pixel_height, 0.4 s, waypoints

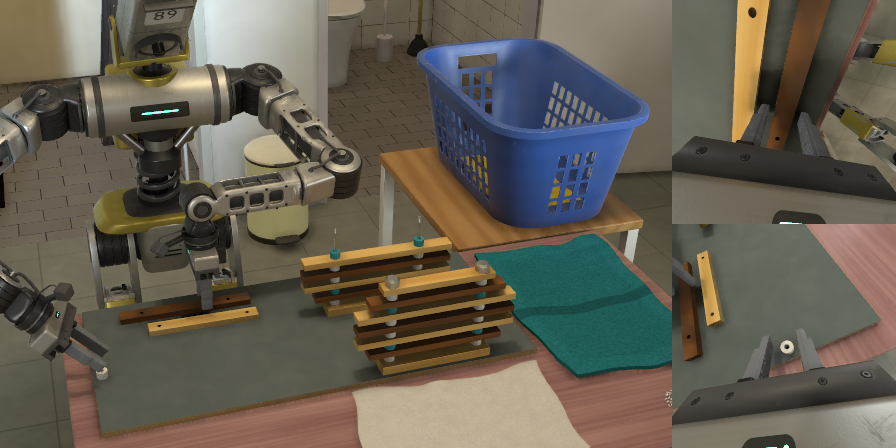R -410 1056 1411, 71 70 7, 9 0 -100, 34. L -250 1073 1631, 0 100 0, -30 0 95, 42. Base. Camera 1112, 0 49 87, 100 -1 0

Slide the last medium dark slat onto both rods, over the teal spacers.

R098356056500500500500 L204300027500500500476 B500500500
